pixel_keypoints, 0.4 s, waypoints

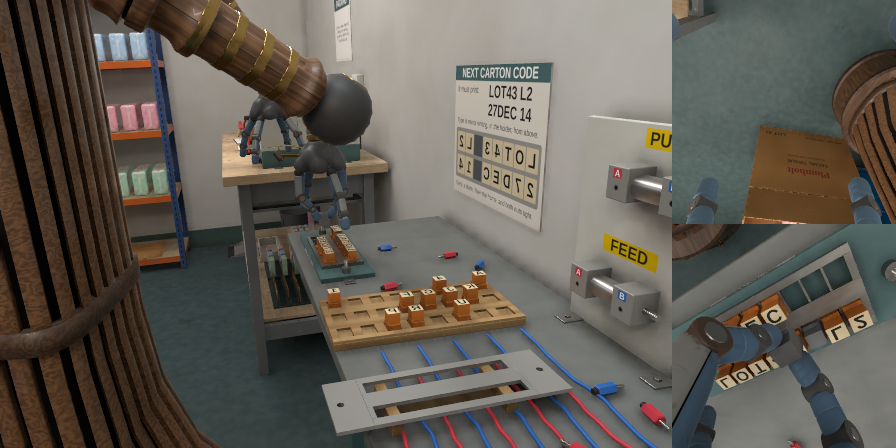R -32 -27 1257, 4 96 28, 89 -17 43, 15, tips 0 -16 179, 116 0 177, 1 19 179, -115 0 177. L -201 -227 1610, 5 95 30, 93 7 -37, 195, tips 0 110 179, 110 0 179, 0 -110 179, -110 0 179. Base. Camera 1271, -5 -95 -30

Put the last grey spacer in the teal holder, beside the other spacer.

R479436523478506526485503520t500512494i500500500m498482490r500500500 L433335500 B500500500
